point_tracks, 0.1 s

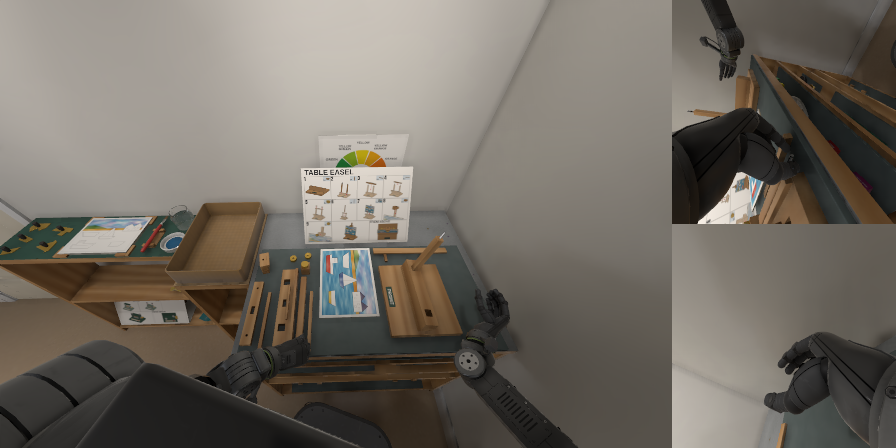R 421 194 625, -1 -85 53, 99 6 11, 36, tips 13 15 105, 18 64 105, 3 63 105, -11 64 102, -23 66 92. L -104 349 633, -2 15 99, -100 2 -2, 7, tips 13 -25 104, 13 -53 105, 5 -37 62, -8 -34 56, -18 -33 50. Base. Head 17 46. Camera 723, 0 -69 -72
0: (503.3, 341.0, 0.562)
1: (476.7, 292.2, 0.621)
2: (495.1, 292.7, 0.628)
3: (0.013, 0.015, 0.105)
4: (0.018, 0.064, 0.105)
5: (0.003, 0.063, 0.105)
6: (-0.011, 0.064, 0.102)
7: (-0.023, 0.066, 0.092)
10: (290.7, 366.8, 0.515)
11: (293.4, 346.5, 0.633)
12: (303.1, 346.1, 0.633)
13: (0.013, -0.025, 0.104)
14: (0.013, -0.053, 0.105)
15: (0.005, -0.037, 0.062)
16: (-0.008, -0.034, 0.056)
17: (-0.018, -0.033, 0.050)
base: (0.000, 0.000, 0.000)
head: (0.290, 0.807)

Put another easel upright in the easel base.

0: (503.2, 341.0, 0.562)
1: (476.7, 292.2, 0.621)
2: (495.0, 292.7, 0.628)
10: (290.8, 367.0, 0.515)
11: (294.3, 346.7, 0.633)
12: (302.3, 346.4, 0.634)
13: (0.013, -0.029, 0.104)
14: (0.013, -0.049, 0.105)
17: (-0.017, -0.032, 0.050)
